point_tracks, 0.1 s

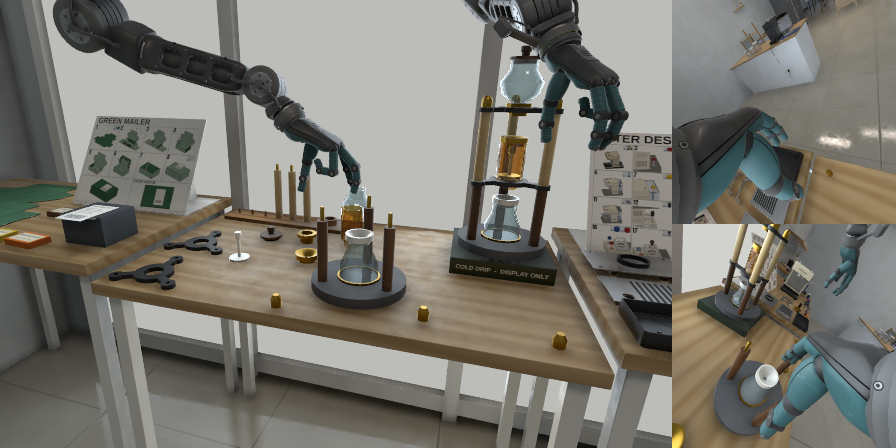R -16 -77 833, 7 95 31, 95 3 -31, 96, tips 15 -10 124, 24 100 126, 6 103 126, -10 40 66. L 361 -133 637, -2 95 31, -45 -29 84, 69, tips 15 -5 125, 24 -89 126, 6 -89 125, -10 -40 66. Base. Camera 1146, 1 -95 -32
0: (321.9, 123.5, 0.796)
1: (300.3, 184.8, 0.851)
2: (354.9, 184.7, 0.815)
3: (0.015, -0.010, 0.124)
4: (0.024, 0.100, 0.126)
5: (0.006, 0.103, 0.126)
6: (-0.010, 0.040, 0.066)
10: (586.6, 51.9, 0.599)
11: (544.9, 133.3, 0.675)
12: (599.3, 139.8, 0.599)
13: (0.015, -0.005, 0.125)
14: (0.024, -0.089, 0.126)
15: (0.006, -0.089, 0.125)
16: (-0.010, -0.040, 0.066)
base: (0.000, 0.000, 0.000)

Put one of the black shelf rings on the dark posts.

0: (293.1, 129.0, 0.823)
1: (273.9, 188.0, 0.878)
2: (325.4, 188.1, 0.842)
3: (0.015, -0.009, 0.124)
4: (0.024, 0.104, 0.125)
5: (0.006, 0.104, 0.126)
10: (586.6, 51.8, 0.599)
11: (545.0, 133.3, 0.674)
12: (599.5, 139.7, 0.599)
14: (0.024, -0.090, 0.126)
